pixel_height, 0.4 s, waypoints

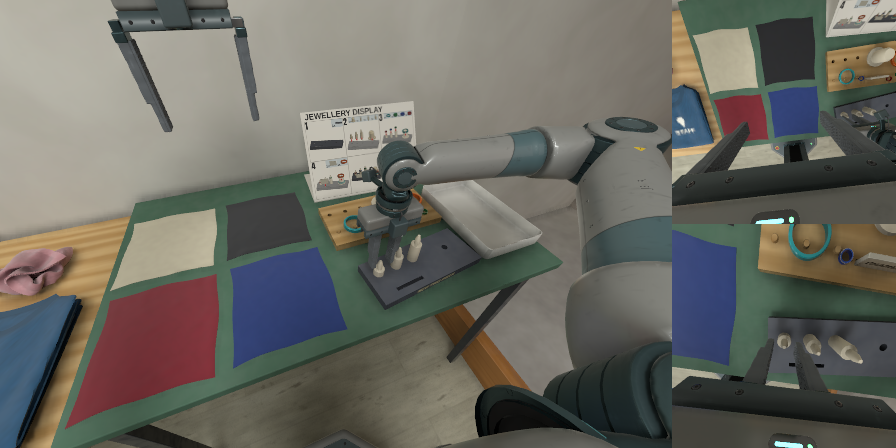R 111 489 393, 0 100 0, 93 0 35, 37. L -209 159 433, 0 100 0, 94 0 35, 128. Base. Head -20 43. Camera 569, 0 68 73, 100 0 0

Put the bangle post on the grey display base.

R384230138500500499507 L211116410 B500500500
